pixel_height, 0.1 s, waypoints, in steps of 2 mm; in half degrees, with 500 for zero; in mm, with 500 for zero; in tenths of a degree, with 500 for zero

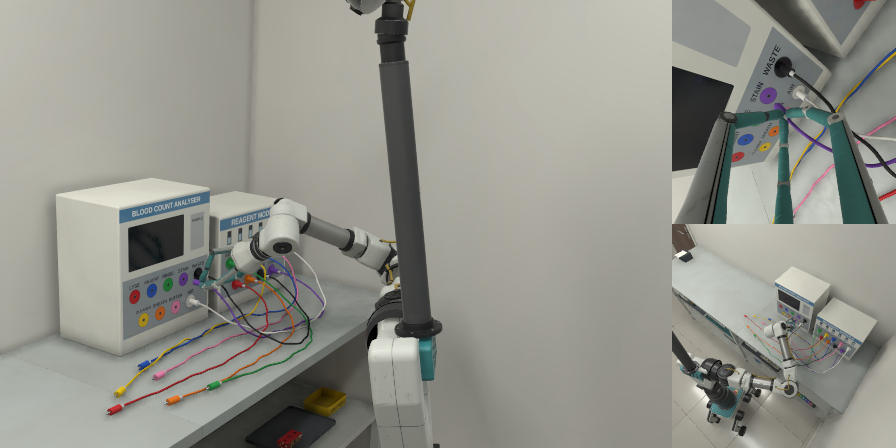R -313 608 1819, -72 57 40, 49 82 -29, 4, tips 0 -7 198, 8 5 199, -8 4 199. Base. Camera 1660, 1 23 97, 100 -6 0

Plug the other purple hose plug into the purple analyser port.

R196279526500498500496t500508497i486493494m513493494 B500500500
